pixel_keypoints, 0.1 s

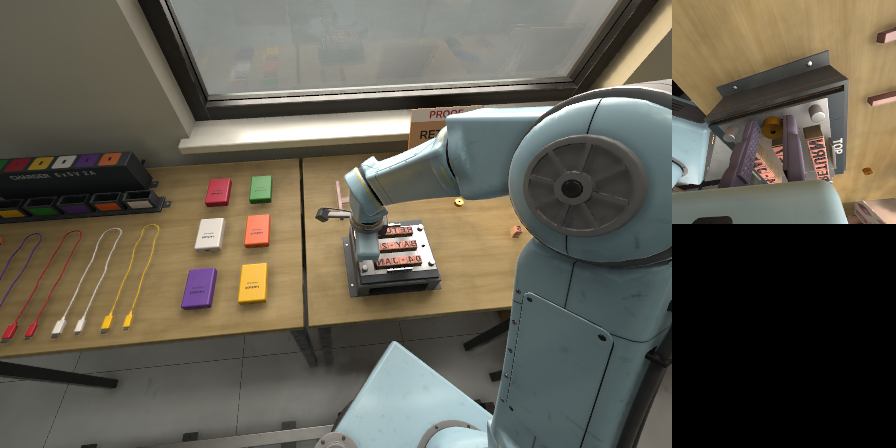R 62 44 631, 0 57 82, -1 -82 57, 27. Base. Camera 628, 0 -57 -82

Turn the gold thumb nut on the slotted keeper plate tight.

R528482497528540500518517495 B500500500
